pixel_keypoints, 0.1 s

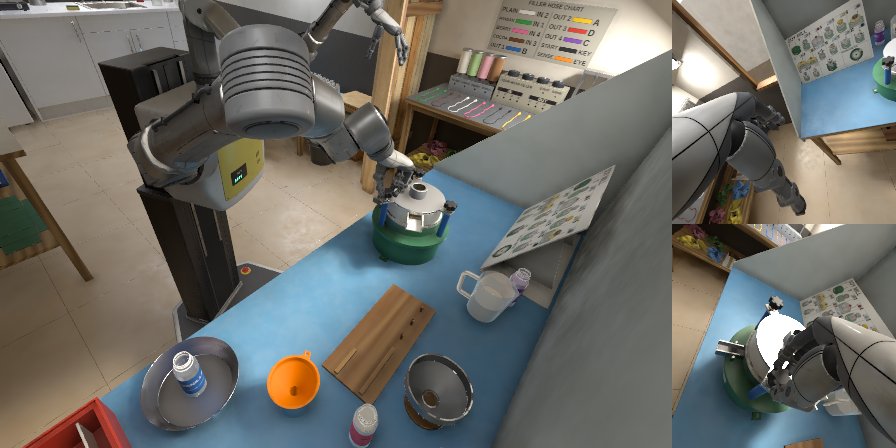R 143 -89 855, -7 76 65, 91 -22 36, 22, tips 15 29 134, 27 68 135, 6 68 135, -11 47 60. L 172 -586 1120, -7 76 65, -95 -25 19, 104, tips 9 10 133, 25 -112 135, 7 -113 135, -11 -113 131. Base. Camera 1464, 7 -76 -65

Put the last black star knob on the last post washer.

R559390501546450509556451492t501532488i496479491m500489496r500500500 L553193501 B500500500
